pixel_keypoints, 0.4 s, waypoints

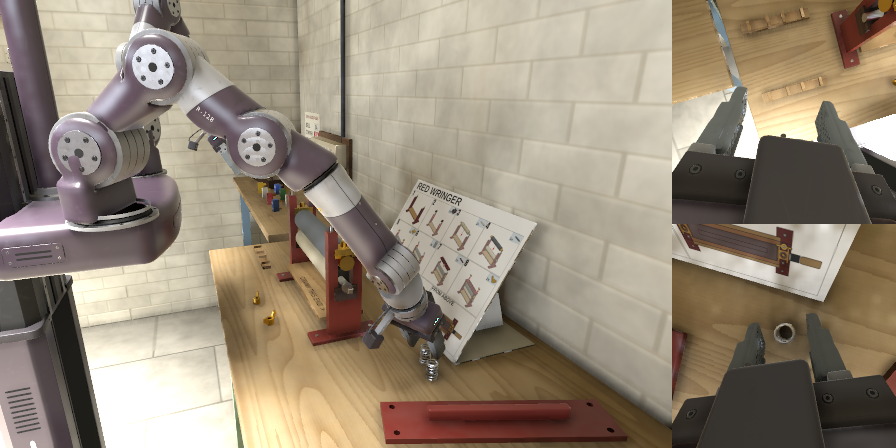R 169 226 798, 36 70 62, 72 22 -66, 44. L -283 -172 1282, 54 82 20, -11 30 -95, 72. Base. Camera 499, -1 -95 -30

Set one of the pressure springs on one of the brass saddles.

R572628507574672506603692507 L383363500
